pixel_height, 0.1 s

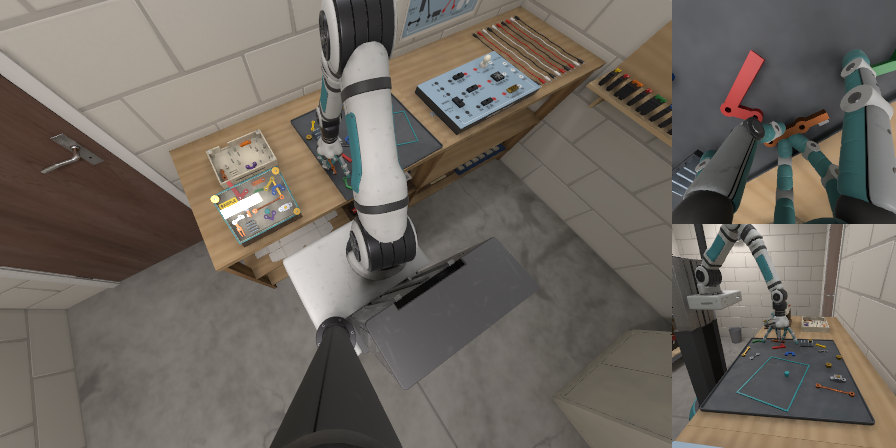R -23 805 596, 0 100 1, -87 1 -50, 8, tips 0 -11 146, 96 -31 142, 8 12 145, -5 10 146, -96 -31 142. Base. Camera 825, 0 93 36, 100 0 0

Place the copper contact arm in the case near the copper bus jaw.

R329161027499500501492t500517490i497501502m496492496r505485491l504501502 B500500500
